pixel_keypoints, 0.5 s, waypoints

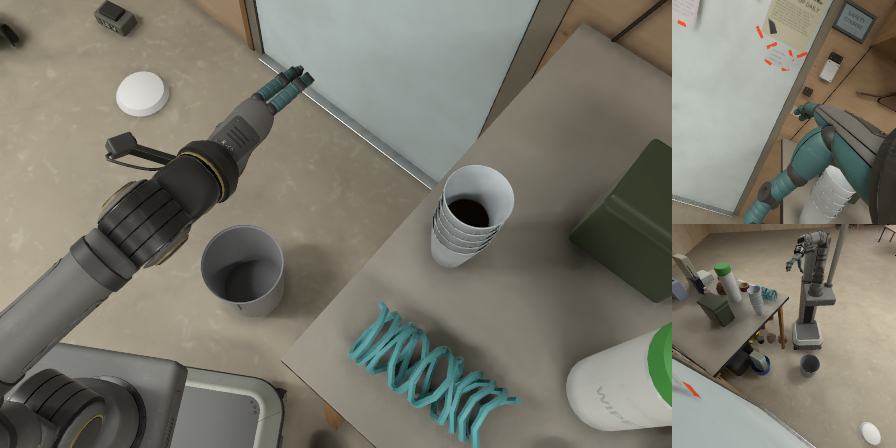R -90 -124 683, 6 -24 97, 73 -65 -21, 81, tips 13 -31 89, 18 110 90, 3 111 91. Camera 1879, 0 -37 -93

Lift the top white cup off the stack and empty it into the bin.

R480477573480406543556390509t500500500i500500500m500500500
